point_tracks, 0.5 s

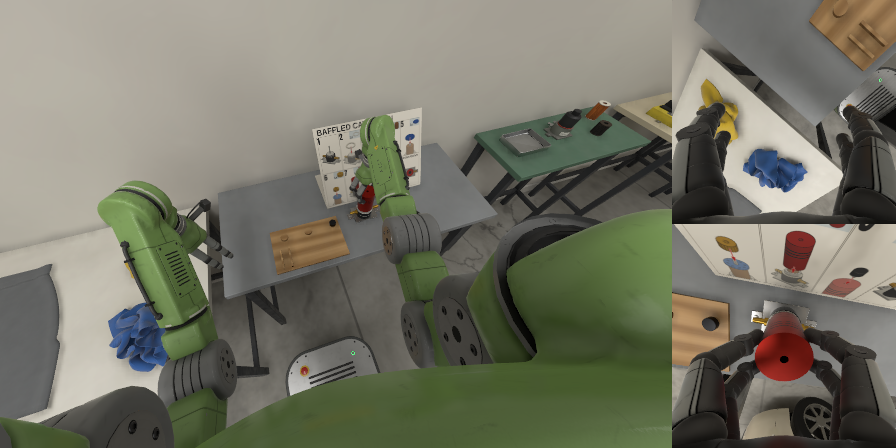R 110 -106 820, 0 54 84, 87 -42 26, 42, tips 19 -29 146, 18 29 146, -18 28 146, -18 -28 146. L -360 55 625, -10 32 94, 81 57 -11, 126, tips 18 74 147, 18 -74 147, -18 -74 147, -18 74 147. Base. Head -17 57. Camera 754, 0 -54 -84
0: (370.3, 168.5, 0.719)
1: (358.6, 196.7, 0.812)
2: (373.2, 190.0, 0.829)
3: (0.019, -0.029, 0.146)
4: (0.018, 0.029, 0.146)
5: (-0.018, 0.028, 0.146)
6: (-0.018, -0.028, 0.146)
10: (178.8, 230.6, 0.512)
11: (223.0, 259.2, 0.618)
12: (182.6, 227.8, 0.633)
13: (0.018, 0.074, 0.147)
14: (0.018, -0.074, 0.147)
15: (-0.018, -0.074, 0.147)
16: (-0.018, 0.074, 0.147)
base: (0.000, 0.000, 0.000)
head: (-0.305, 1.003)

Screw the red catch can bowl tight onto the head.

0: (370.4, 168.3, 0.719)
1: (359.8, 190.9, 0.826)
2: (372.1, 195.7, 0.814)
3: (0.018, -0.013, 0.141)
4: (0.018, 0.004, 0.138)
5: (-0.018, 0.005, 0.139)
6: (-0.018, -0.005, 0.138)
10: (178.7, 230.6, 0.512)
11: (222.9, 259.2, 0.618)
12: (182.5, 227.8, 0.633)
